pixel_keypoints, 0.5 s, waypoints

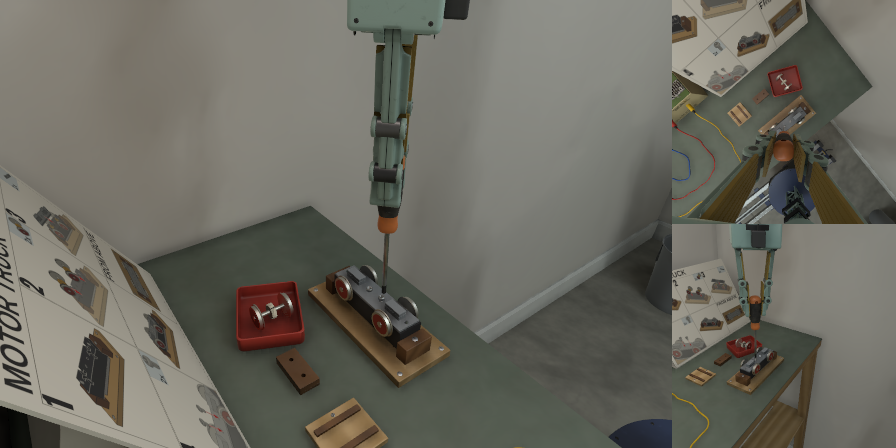R 60 -53 527, 0 84 54, 22 -52 82, 32. Camera 477, 0 -84 -54

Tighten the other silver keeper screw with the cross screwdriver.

R565283507552447533554434484
